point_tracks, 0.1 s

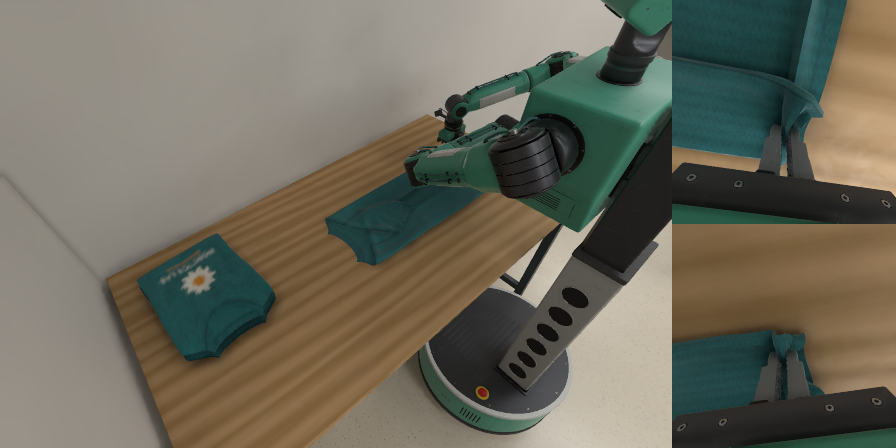R 461 -290 1460, 6 69 72, 78 -48 40, 8. L 587 -182 1346, 4 69 72, 79 -46 40, 8. Base. Camera 884, -5 -70 -72
0: (451.7, 126.9, 1.374)
1: (444.3, 154.1, 1.455)
2: (448.7, 151.4, 1.466)
10: (498.5, 148.8, 1.259)
11: (491.3, 173.9, 1.351)
12: (486.9, 176.8, 1.340)
base: (0.000, 0.000, 0.000)

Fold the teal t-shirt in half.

0: (451.6, 127.3, 1.376)
1: (444.4, 154.4, 1.457)
2: (448.4, 151.9, 1.467)
10: (498.1, 149.5, 1.261)
11: (490.7, 174.7, 1.353)
12: (486.6, 177.5, 1.342)
